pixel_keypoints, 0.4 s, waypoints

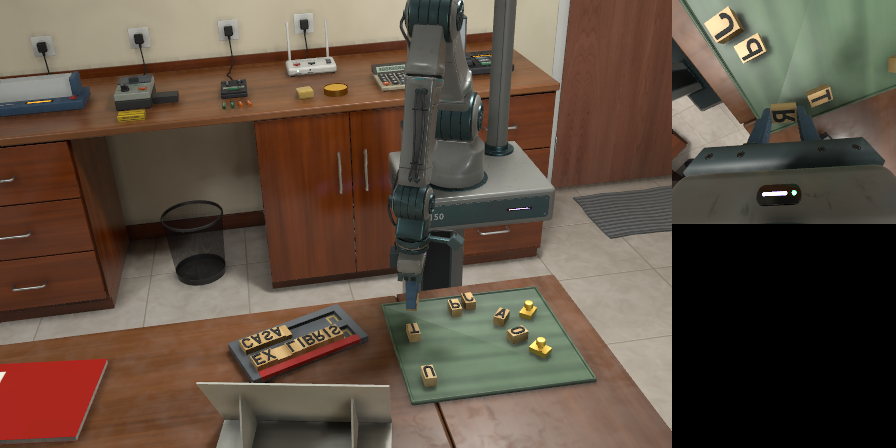R 159 151 1487, 5 87 48, -21 48 -85, 35. Base. Camera 928, -5 -87 -49

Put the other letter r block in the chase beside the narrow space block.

R545528488554595484540610495 B500500500
